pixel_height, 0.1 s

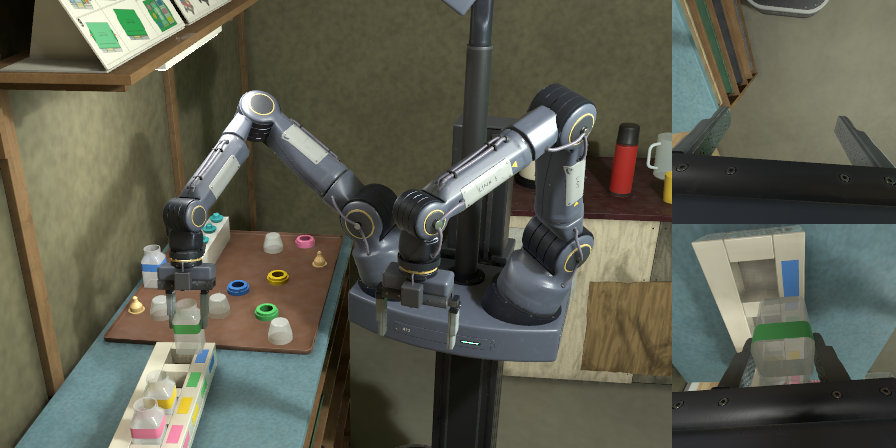R -316 829 1341, -1 96 -29, 100 0 -3, 54. L 127 709 1102, 0 100 0, 93 0 -37, 110. Base. Camera 988, -1 41 91, 100 1 0

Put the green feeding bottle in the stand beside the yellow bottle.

R171335154499501500496 L415333279 B500500500
